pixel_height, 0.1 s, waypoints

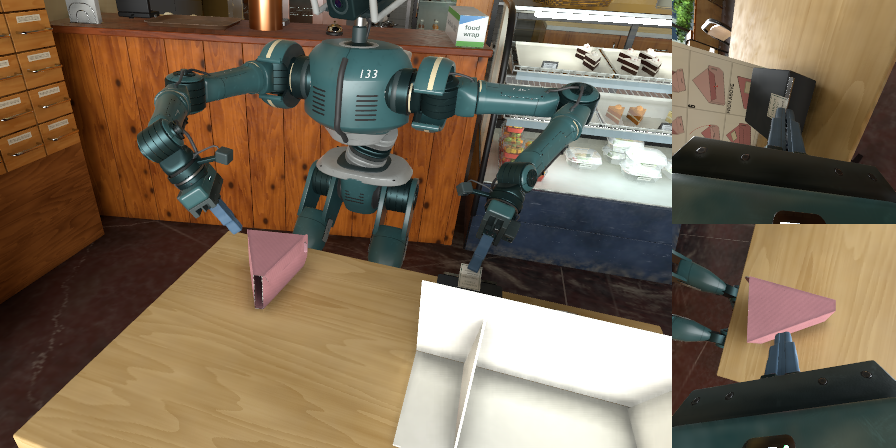R -182 468 769, 54 84 4, 9 -1 -100, 0. L 287 510 719, -46 63 -63, 19 76 62, 0. Base. Camera 602, 2 51 86, 100 -4 0

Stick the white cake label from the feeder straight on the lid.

R234225134500501500500 L475259112500500501501 B500500500
